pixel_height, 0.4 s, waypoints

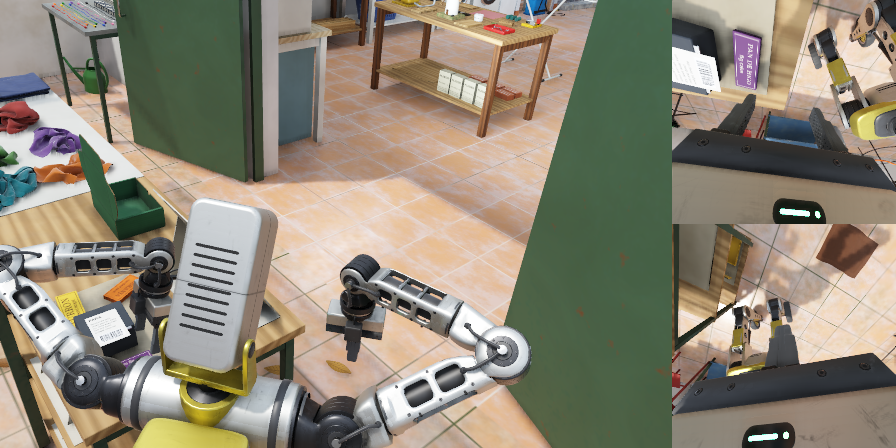R 82 870 845, 0 100 0, 98 0 -18, 0. L -366 928 931, -20 97 -15, 61 0 -79, 75. Base. Camera 1114, 3 55 84, 100 -6 0

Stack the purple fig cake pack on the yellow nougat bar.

R351353244 L147339083488503515497 B500500500
